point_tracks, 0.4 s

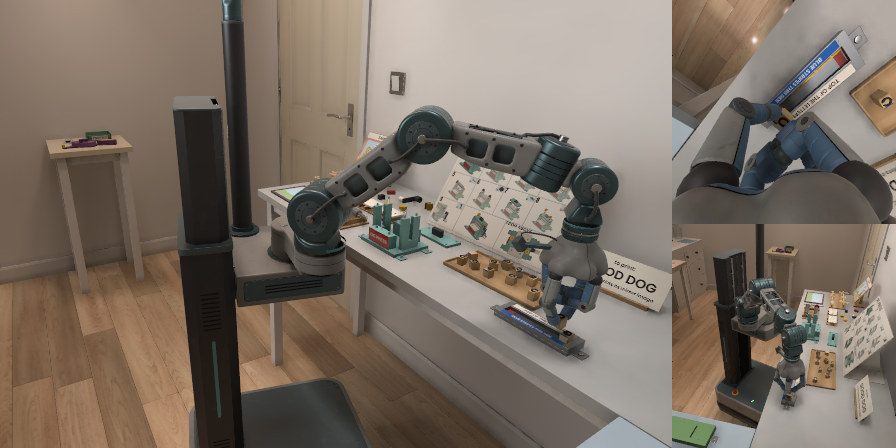R 426 171 886, -3 93 36, 84 -17 51, 18, tips 0 -18 157, -22 0 94, 0 19 157, 16 0 122. Base. Camera 528, 2 -93 -36
0: (573.0, 255.9, 0.843)
1: (553.7, 316.1, 0.876)
2: (565.6, 310.7, 0.896)
3: (0.000, -0.018, 0.157)
4: (-0.022, 0.000, 0.094)
5: (0.000, 0.019, 0.157)
6: (0.016, 0.000, 0.122)
base: (0.000, 0.000, 0.000)

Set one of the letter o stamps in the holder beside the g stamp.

0: (572.2, 256.8, 0.846)
1: (555.7, 315.9, 0.882)
2: (562.9, 312.7, 0.894)
3: (0.000, -0.013, 0.155)
4: (-0.023, 0.000, 0.098)
5: (0.000, 0.010, 0.153)
6: (0.025, 0.000, 0.106)
